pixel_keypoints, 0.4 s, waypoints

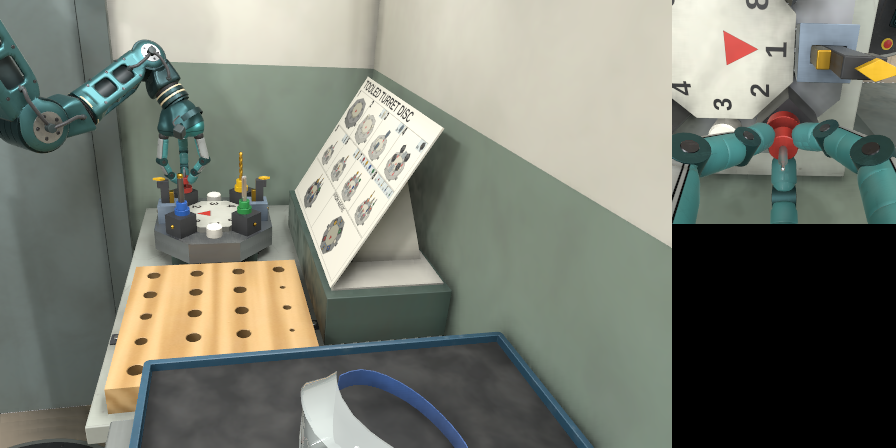R -326 -104 1133, -6 91 41, -96 -17 24, 15, tips 0 -17 152, 14 8 152, -13 8 152. Base. Camera 1387, 6 -91 -42

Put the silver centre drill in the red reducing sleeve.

R345350503353433504344431501t500512494i485489490m514490492 B500500500
